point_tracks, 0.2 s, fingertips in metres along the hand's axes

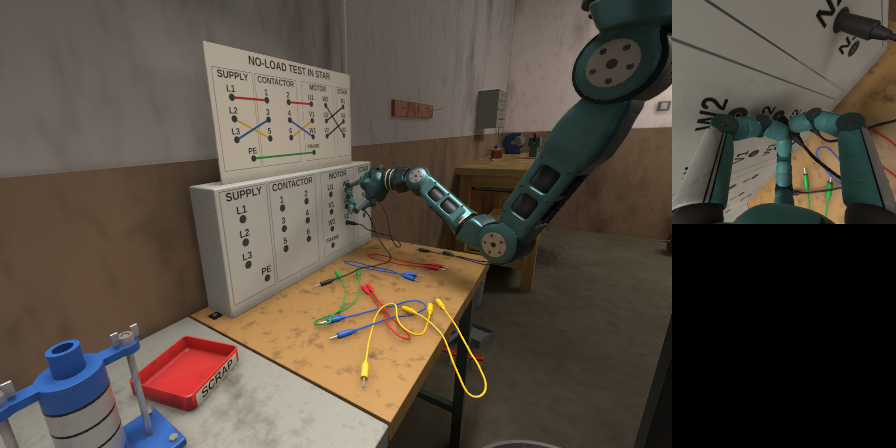R 46 -56 992, -60 50 62, 54 83 -14, 5, tips 0 -4 132, 13 7 138, -11 7 137. Base. Camera 381, -4 -96 -27
0: (375.4, 183.3, 0.917)
1: (347.3, 202.2, 0.993)
2: (351.6, 208.6, 0.990)
3 thumb: (0.000, -0.004, 0.132)
4 index: (0.013, 0.007, 0.138)
5 middle: (-0.011, 0.007, 0.137)
base: (0.000, 0.000, 0.000)

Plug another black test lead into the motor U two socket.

0: (375.1, 183.5, 0.918)
1: (347.4, 202.9, 0.994)
2: (350.9, 208.1, 0.991)
3 thumb: (0.000, -0.002, 0.133)
4 index: (-0.006, -0.001, 0.121)
5 middle: (0.006, 0.000, 0.122)
